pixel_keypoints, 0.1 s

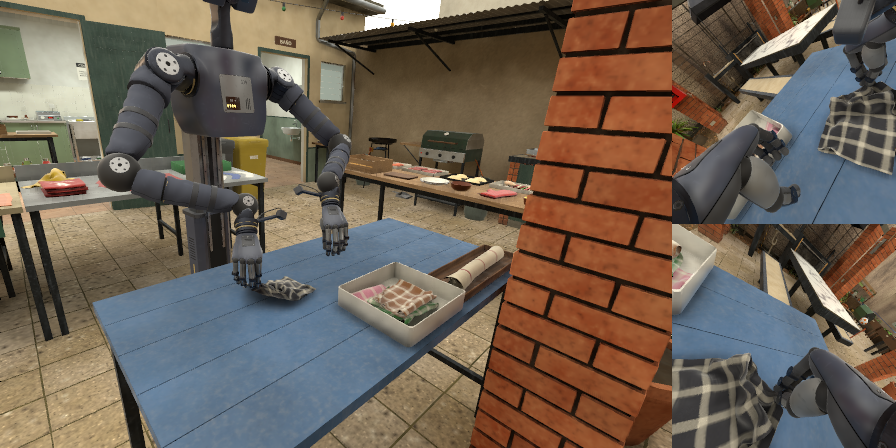R -221 162 925, -3 96 27, 28 26 -92, 0, tips 15 41 125, 21 51 126, 6 49 126, -13 47 121, -28 49 109. L -27 77 1063, -7 97 23, -27 -24 93, 44, tips 15 -17 124, 21 -76 125, 4 -76 125, -13 -77 122, -28 -79 109. Base. Camera 529, 4 -95 -32

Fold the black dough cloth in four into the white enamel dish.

R415517481416577486417583477t505540477i497476488m499487493r500500500l500500500 L493479500488532496493539504t500500500i500500500m500500500r500500500l500500500 B500500500
